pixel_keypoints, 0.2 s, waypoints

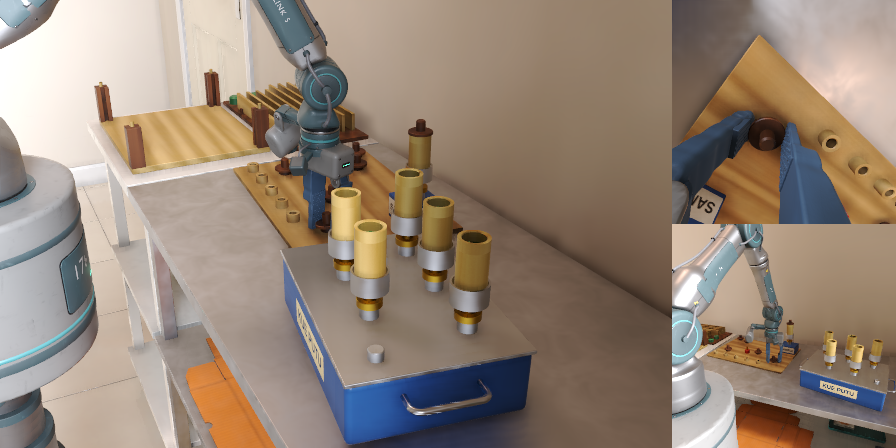R -30 -5 1294, -2 88 47, -72 -34 61, 38. Base. Camera 572, -1 -90 -43

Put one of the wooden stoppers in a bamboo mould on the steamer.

R483373488492477491473463487 B500500500
